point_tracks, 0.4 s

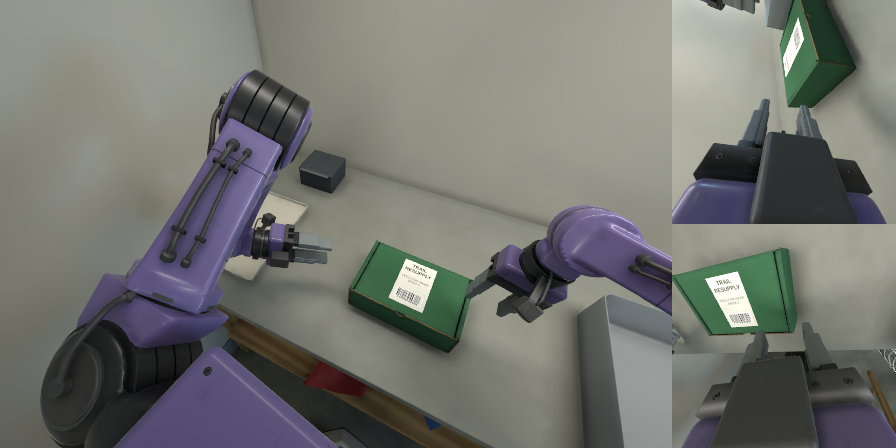R 277 136 533, -19 56 80, 86 50 -14, 50. L -26 61 652, 97 14 20, -24 65 72, 40. Base. Head 34 49. Camera 663, 0 -66 -75
0: (536.4, 269.2, 0.436)
1: (469.3, 287.6, 0.538)
2: (505.2, 308.1, 0.528)
10: (268.6, 243.6, 0.627)
11: (320.5, 257.8, 0.673)
12: (326.3, 242.0, 0.630)
base: (0.000, 0.000, 0.000)
head: (0.597, 0.849)

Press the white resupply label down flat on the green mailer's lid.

0: (588.4, 275.5, 0.408)
1: (508.0, 294.7, 0.509)
2: (547.2, 316.4, 0.498)
10: (268.5, 243.7, 0.628)
11: (320.4, 257.8, 0.674)
12: (326.1, 242.1, 0.630)
head: (0.595, 0.849)
